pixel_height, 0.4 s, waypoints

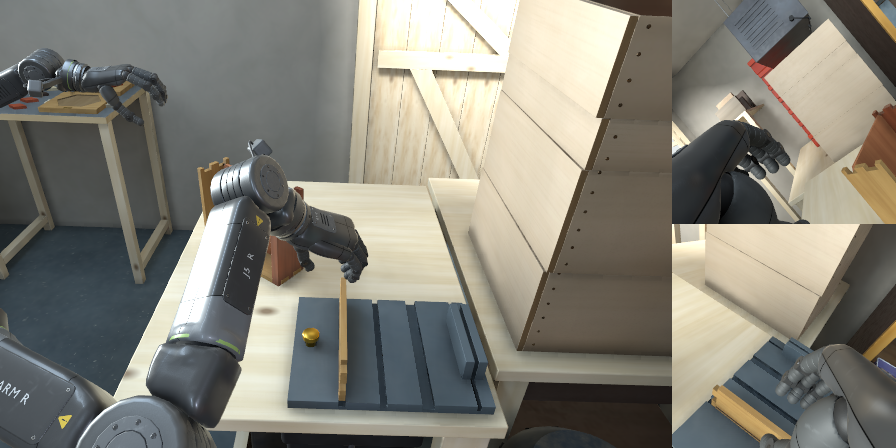R 3 446 603, -2 95 31, 98 -5 20, 39, tips 15 20 124, 21 74 125, 3 74 125, -12 75 122, -28 77 109. L -391 349 1002, 67 74 4, -75 67 1, 56, tips 15 -11 124, 21 -82 125, 4 -82 125, -13 -83 122, -28 -85 109. Base. Camera 642, 2 53 85, 100 -4 0

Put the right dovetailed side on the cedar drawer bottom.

R343308124508522507501t500500500i500500500m500499500r500500500l500501500 L148109293500500500499t500500500i500500500m500501500r500500500l500501500 B500500500
